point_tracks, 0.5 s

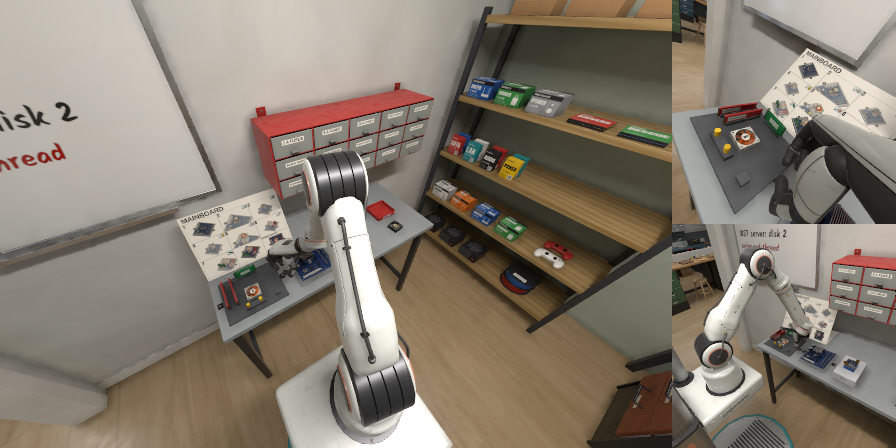R -233 204 956, -15 78 60, -87 -40 29, 8, tips 24 44 155, 25 86 157, 9 62 105, -14 57 94, -30 56 84. Base. Camera 881, 0 -72 -70
0: (280.5, 250.8, 0.883)
1: (283.0, 272.2, 0.952)
2: (277.7, 269.2, 0.960)
3: (0.024, 0.044, 0.155)
4: (0.025, 0.086, 0.157)
5: (0.009, 0.062, 0.105)
6: (-0.014, 0.057, 0.094)
7: (-0.030, 0.056, 0.084)
base: (0.000, 0.000, 0.000)

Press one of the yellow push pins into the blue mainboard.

0: (257.9, 269.2, 0.819)
1: (267.1, 285.9, 0.904)
2: (261.5, 284.7, 0.907)
3: (0.024, 0.048, 0.154)
4: (0.026, 0.086, 0.156)
5: (0.009, 0.062, 0.106)
